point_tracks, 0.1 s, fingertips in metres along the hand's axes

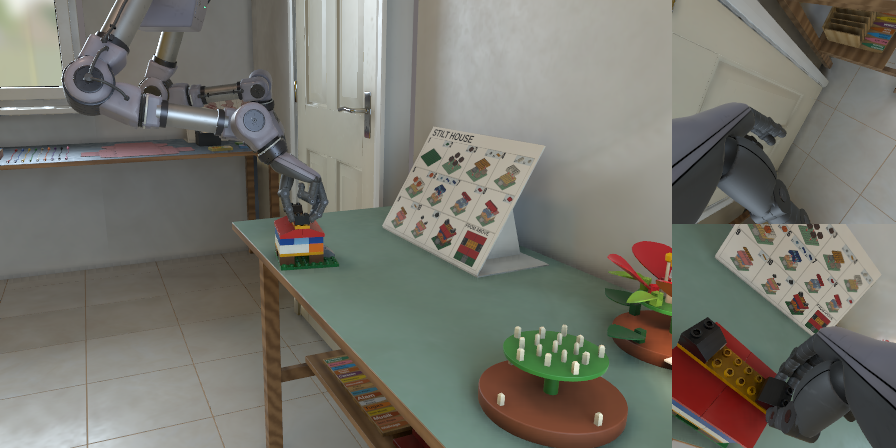R -72 -17 1261, 1 99 13, 97 -3 22, 25, tips 15 26 124, 22 66 125, 5 66 125, -12 43 55, -28 40 51. L -242 -242 1956, -49 77 42, -87 -43 -25, 96, tips 15 12 123, 26 -105 124, 5 -106 125, -16 -106 122, -39 -101 104. Base. Camera 428, 0 -97 -26
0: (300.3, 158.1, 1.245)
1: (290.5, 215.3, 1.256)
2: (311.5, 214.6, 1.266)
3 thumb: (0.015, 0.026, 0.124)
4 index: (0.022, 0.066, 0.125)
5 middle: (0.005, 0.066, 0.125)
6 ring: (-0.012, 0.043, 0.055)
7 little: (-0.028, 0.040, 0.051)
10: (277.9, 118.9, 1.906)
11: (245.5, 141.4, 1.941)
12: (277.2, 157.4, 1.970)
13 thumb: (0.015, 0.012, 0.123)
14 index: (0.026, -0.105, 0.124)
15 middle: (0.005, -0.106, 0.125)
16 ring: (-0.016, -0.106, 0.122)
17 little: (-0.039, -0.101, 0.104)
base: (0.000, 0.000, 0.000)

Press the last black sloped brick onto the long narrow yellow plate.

0: (299.5, 162.3, 1.248)
1: (293.1, 219.1, 1.261)
2: (307.3, 218.7, 1.267)
3 thumb: (0.020, 0.063, 0.108)
4 index: (0.020, 0.046, 0.118)
5 middle: (0.005, 0.049, 0.117)
6 ring: (-0.012, 0.042, 0.056)
7 little: (-0.027, 0.040, 0.051)
10: (278.0, 118.9, 1.906)
11: (245.5, 141.3, 1.942)
12: (277.2, 157.4, 1.970)
17 little: (-0.040, -0.102, 0.103)
